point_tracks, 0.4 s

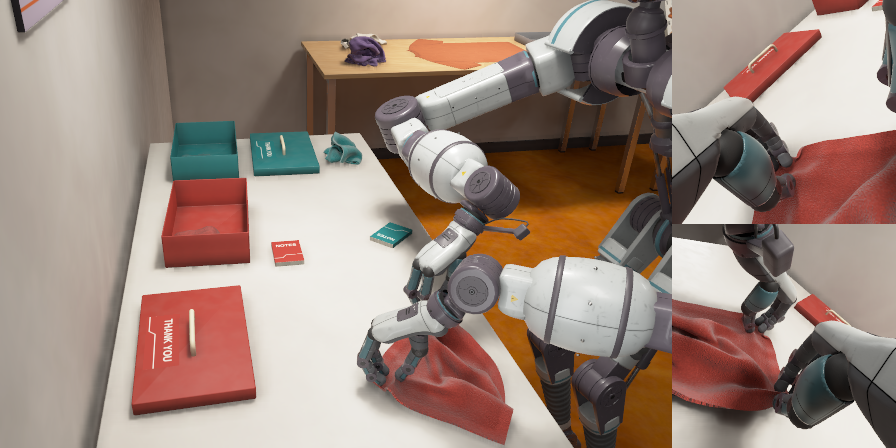R 193 162 1243, -8 89 44, -89 14 -44, 0, tips 23 49 152, 30 71 154, 6 68 153. L 103 269 1131, -5 88 47, 99 10 -8, 12, tips 22 -44 151, 29 -73 152, 6 -79 153. Base. Camera 789, 2 -88 -47
0: (441.0, 251.7, 1.190)
1: (435.6, 303.0, 1.247)
2: (427.4, 305.0, 1.239)
3: (0.023, 0.049, 0.152)
4: (0.030, 0.071, 0.154)
5: (0.006, 0.068, 0.153)
10: (398.0, 317.7, 1.074)
11: (400.4, 372.0, 1.130)
12: (383.0, 370.1, 1.132)
13: (0.022, -0.044, 0.151)
14: (0.029, -0.073, 0.152)
15: (0.006, -0.079, 0.153)
base: (0.000, 0.000, 0.000)

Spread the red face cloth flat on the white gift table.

0: (441.0, 251.7, 1.190)
1: (435.5, 303.0, 1.247)
2: (427.4, 305.0, 1.239)
3: (0.023, 0.060, 0.148)
4: (0.029, 0.061, 0.151)
5: (0.006, 0.066, 0.152)
10: (399.2, 318.0, 1.074)
11: (398.2, 372.0, 1.130)
12: (387.3, 370.7, 1.132)
13: (0.023, -0.052, 0.149)
14: (0.029, -0.067, 0.151)
15: (0.006, -0.074, 0.153)
